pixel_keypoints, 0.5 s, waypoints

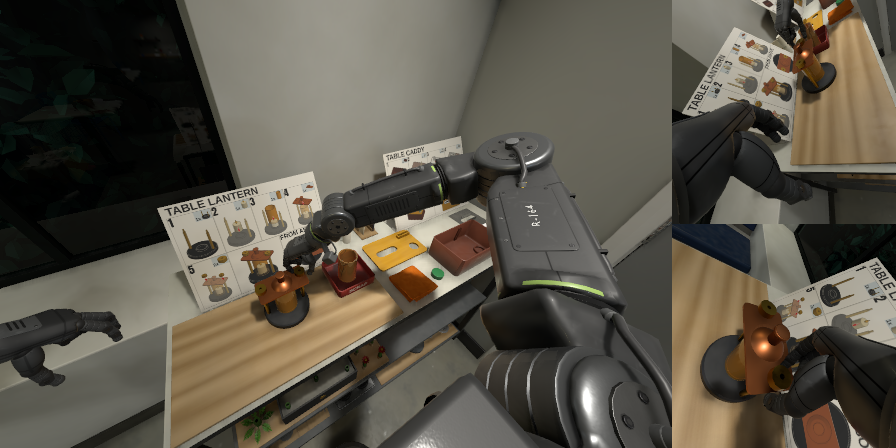R -89 119 568, 3 77 64, -99 -5 11, 19, tips 13 18 104, 13 62 105, 6 36 61, -8 35 52, -18 32 49. L -393 206 353, 1 77 64, -49 56 -67, 60, tips 13 -3 105, 20 -76 105, 5 -76 105, -9 -34 55, -18 -33 50. Base. Camera 591, 0 -77 -64

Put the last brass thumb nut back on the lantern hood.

R458515500468561520459572479t500500500i500499500m500500500r500499502l500500500 L182636500216734496283658504t500500500i500500500m500500499r500500498l501499499 B500500500
